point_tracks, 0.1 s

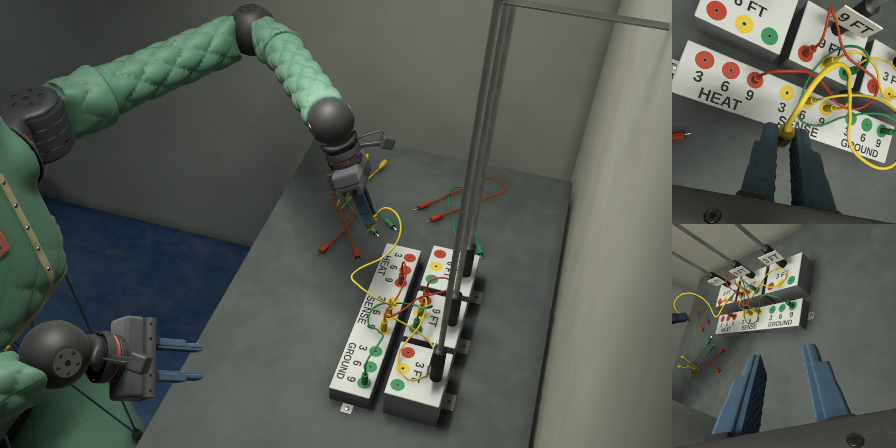R -211 203 1166, 73 16 66, 6 95 -30, 30. L 65 -14 1547, 36 85 39, -19 47 -86, 11. Base. Camera 1249, 1 -74 -68
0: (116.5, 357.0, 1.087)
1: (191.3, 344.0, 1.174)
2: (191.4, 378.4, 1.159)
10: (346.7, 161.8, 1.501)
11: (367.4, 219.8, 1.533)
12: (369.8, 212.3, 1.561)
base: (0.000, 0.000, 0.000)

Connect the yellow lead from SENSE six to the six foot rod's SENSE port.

0: (116.6, 357.4, 1.087)
1: (191.3, 344.3, 1.174)
2: (191.5, 378.7, 1.159)
10: (357.7, 159.6, 1.530)
11: (384.9, 212.4, 1.566)
12: (386.9, 207.2, 1.582)
